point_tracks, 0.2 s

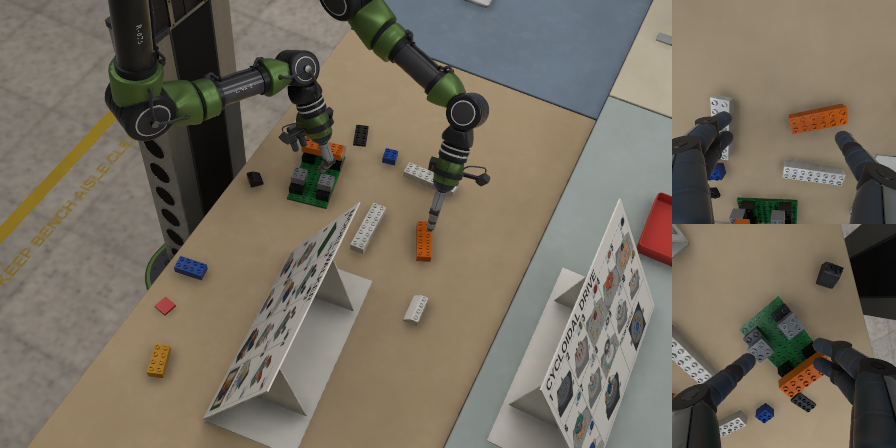R -56 -152 1851, -9 52 85, -64 -68 34, 63, tips 0 -40 145, 12 40 146, -12 40 146. L 229 -49 1808, -3 54 84, -38 77 -51, 113, tips 0 66 146, 12 -65 147, -12 -64 147. Base. Camera 1536, 2 -58 -82
0: (313.7, 121.1, 1.749)
1: (321.6, 166.9, 1.837)
2: (298.2, 142.5, 1.865)
3: (0.000, -0.040, 0.145)
4: (0.012, 0.040, 0.146)
5: (-0.012, 0.040, 0.146)
10: (448.2, 167.6, 1.707)
11: (430.3, 224.1, 1.774)
12: (449.9, 177.6, 1.842)
13: (0.000, 0.066, 0.146)
14: (0.012, -0.065, 0.147)
15: (-0.012, -0.064, 0.147)
base: (0.000, 0.000, 0.000)

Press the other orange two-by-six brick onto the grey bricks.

0: (299.5, 147.9, 1.706)
1: (300.7, 194.9, 1.792)
2: (289.8, 163.7, 1.828)
10: (435.5, 184.7, 1.697)
11: (426.3, 244.5, 1.757)
12: (430.6, 193.3, 1.834)
13: (0.000, 0.068, 0.146)
14: (0.012, -0.066, 0.147)
15: (-0.012, -0.066, 0.147)
